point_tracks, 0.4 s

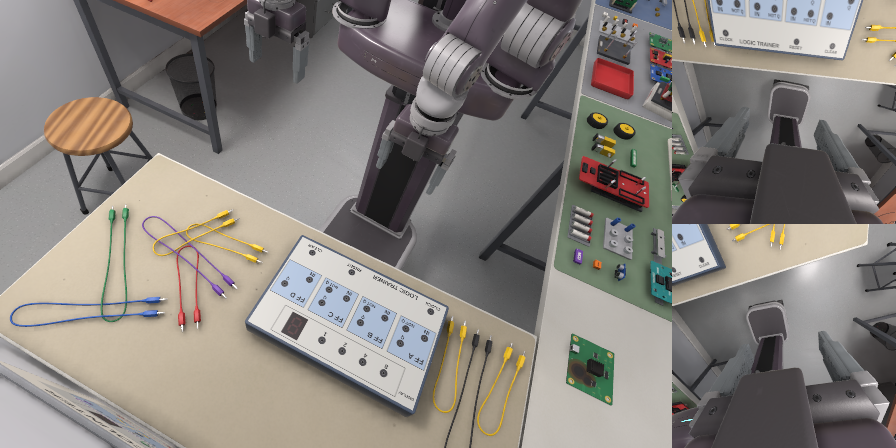R -117 -319 754, -12 55 83, -85 -48 19, 94. L 133 -96 707, -12 55 83, -85 -48 19, 94. Base. Camera 806, 12 -55 -83
0: (275.7, 0.8, 0.655)
1: (300.0, 74.7, 0.743)
2: (252.8, 51.7, 0.765)
10: (427.3, 122.3, 0.608)
11: (379.6, 157.7, 0.718)
12: (433.9, 185.7, 0.696)
base: (0.000, 0.000, 0.000)

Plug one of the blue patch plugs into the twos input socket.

0: (277.5, 0.1, 0.655)
1: (301.6, 74.1, 0.743)
2: (254.4, 51.1, 0.765)
10: (429.2, 121.8, 0.608)
11: (381.2, 157.3, 0.718)
12: (435.6, 185.3, 0.696)
base: (0.006, -0.008, 0.023)
